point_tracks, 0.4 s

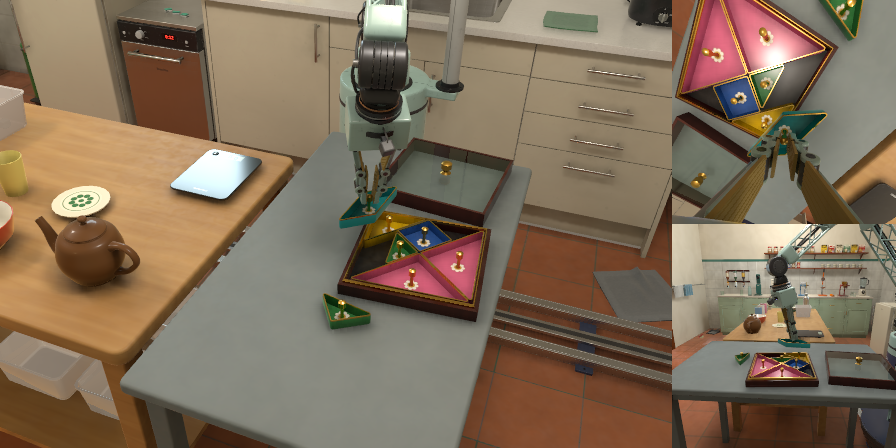R 75 -71 1390, -3 63 77, -100 5 -7, 14. Camera 892, 1 -81 -59
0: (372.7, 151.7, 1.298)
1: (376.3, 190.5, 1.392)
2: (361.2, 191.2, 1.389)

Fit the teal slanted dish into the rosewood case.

0: (380.1, 180.1, 1.236)
1: (377.6, 219.3, 1.329)
2: (368.5, 220.8, 1.325)
